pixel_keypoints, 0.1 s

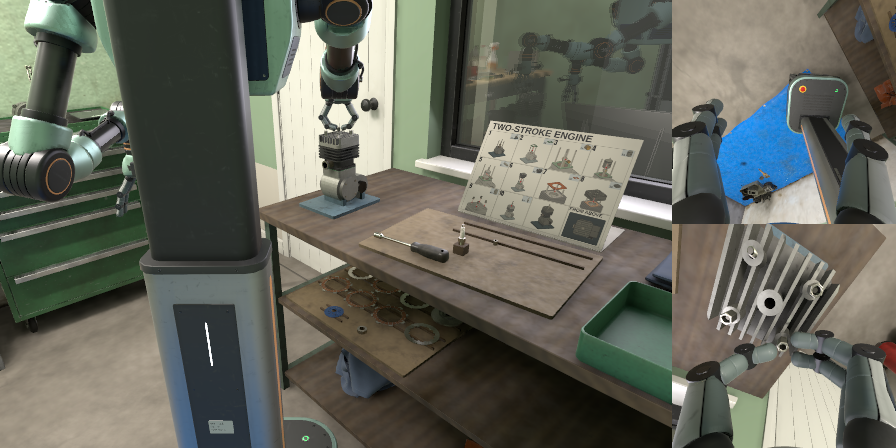R 10 -304 1465, 2 92 40, -97 -9 25, 13, tips 0 -16 130, 12 15 130, -12 15 130. L -474 -38 1149, 3 92 39, 100 -2 -3, 126, tips 0 75 145, 12 -74 147, -12 -74 147. Base. Camera 540, -2 -92 -40

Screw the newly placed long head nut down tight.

R500304500507360506495361494t500500500i500501500m500501500 L305408500343475500287477500
